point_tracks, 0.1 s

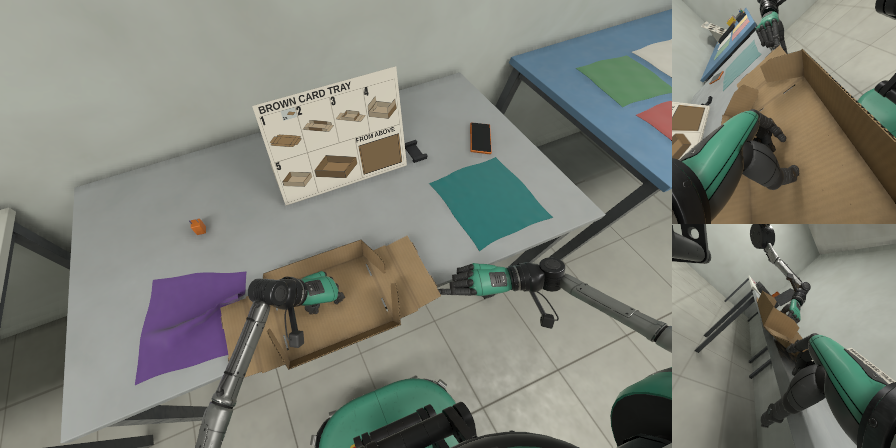R 303 177 811, -55 31 77, -83 -14 -54, 72, tips 15 -13 123, 15 106 124, 6 44 75, -10 40 66, -21 39 60. L -25 207 792, 4 51 86, -91 36 -18, 27, tips 16 -18 124, 15 -75 125, 6 -44 73, -10 -40 64, -21 -39 58. Base. Camera 1601, -4 -51 -86
0: (495.7, 283.6, 0.718)
1: (462.7, 291.5, 0.836)
2: (440.2, 290.6, 0.786)
3: (0.015, -0.013, 0.123)
4: (0.015, 0.106, 0.124)
5: (0.006, 0.044, 0.075)
6: (-0.010, 0.040, 0.066)
7: (-0.021, 0.039, 0.060)
10: (321.8, 288.9, 0.689)
11: (316.7, 308.3, 0.788)
12: (333.7, 300.8, 0.796)
13: (0.016, -0.018, 0.124)
14: (0.015, -0.075, 0.125)
15: (0.006, -0.044, 0.073)
16: (-0.010, -0.040, 0.064)
17: (-0.021, -0.039, 0.058)
base: (0.000, 0.000, 0.000)

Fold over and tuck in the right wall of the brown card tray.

0: (494.8, 280.9, 0.711)
1: (461.7, 289.3, 0.829)
2: (438.9, 288.5, 0.779)
4: (0.014, 0.109, 0.122)
7: (-0.021, 0.039, 0.059)
10: (321.4, 291.7, 0.699)
11: (316.6, 310.8, 0.798)
12: (333.6, 303.2, 0.806)
13: (0.015, -0.017, 0.125)
14: (0.015, -0.076, 0.125)
17: (-0.021, -0.040, 0.057)
